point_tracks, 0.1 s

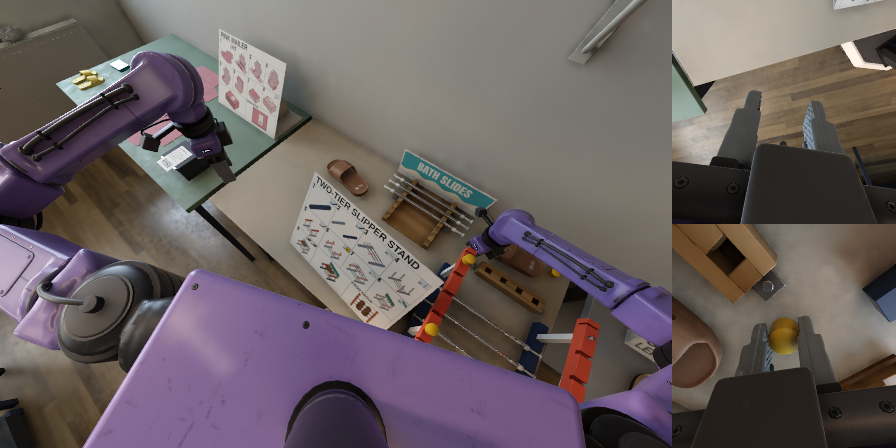R 450 99 752, 0 45 89, -94 30 -16, 26. L -266 -131 545, 0 45 89, 39 82 -42, 40. Base. Head 17 63. Camera 751, 0 -45 -89
0: (491.3, 238.6, 0.645)
1: (474.8, 250.4, 0.755)
2: (463.2, 254.8, 0.748)
10: (198.8, 128.0, 0.438)
11: (227.9, 178.0, 0.532)
12: (223.3, 160.3, 0.557)
base: (0.000, 0.000, 0.000)
head: (0.300, 1.100)

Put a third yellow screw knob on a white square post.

0: (510.8, 238.7, 0.589)
1: (488.5, 252.8, 0.697)
2: (478.9, 254.8, 0.694)
10: (198.6, 128.2, 0.437)
11: (227.8, 178.2, 0.532)
12: (223.2, 160.5, 0.557)
head: (0.297, 1.099)
